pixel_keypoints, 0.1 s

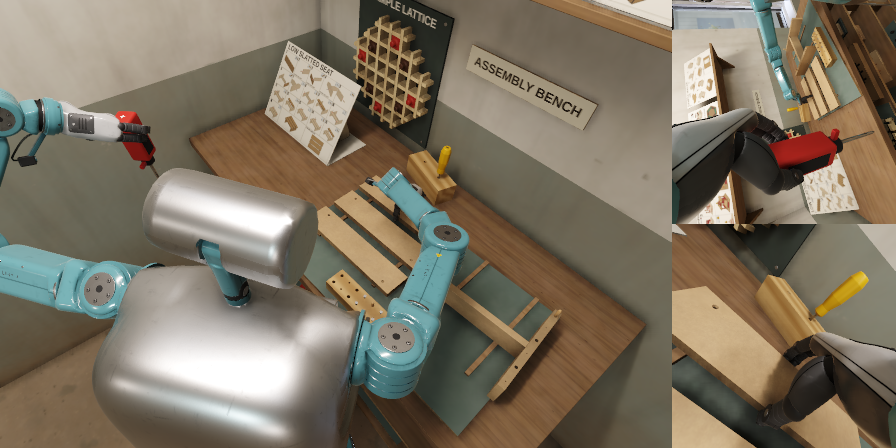R 224 -44 1245, 1 64 77, 76 -50 41, 73, tips 15 2 125, 24 90 125, 6 90 125. L -436 -197 830, 14 -20 97, -98 -13 12, 36, tips 16 -21 124, 23 -72 126, 7 -71 125. Base. Camera 959, 0 -64 -77

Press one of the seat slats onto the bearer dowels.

R575433491561483494577466490t502540495i499479499m499480497 L253358499287359498305362500t504464487i498520494m499518493
